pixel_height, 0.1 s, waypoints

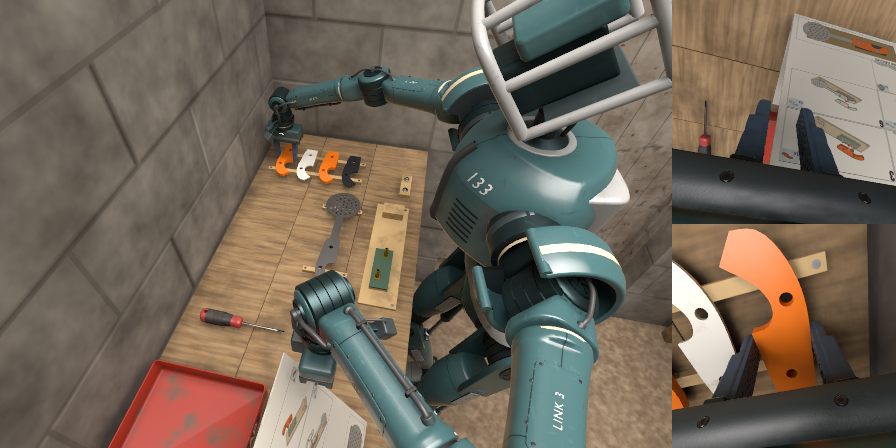R -156 854 1060, 0 100 1, -97 0 24, 47. L -13 638 255, -1 100 0, -19 0 -98, 26. Base. Camera 878, 1 75 66, 100 -1 0

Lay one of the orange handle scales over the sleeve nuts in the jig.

R286150047499500500489 L324367241501500499500 B500500500
